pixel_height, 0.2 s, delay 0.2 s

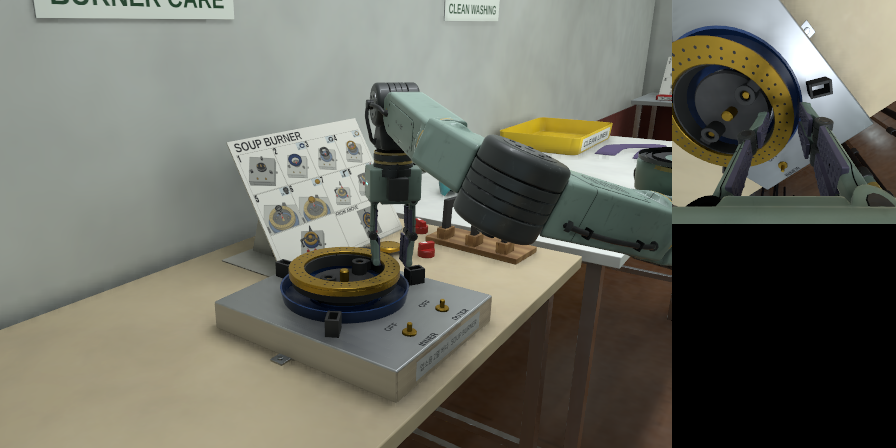R 89 359 946, -1 100 -6, 99 2 12, 38. Base. Camera 479, 0 31 95, 100 1 0

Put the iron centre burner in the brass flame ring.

R380228137501500500526
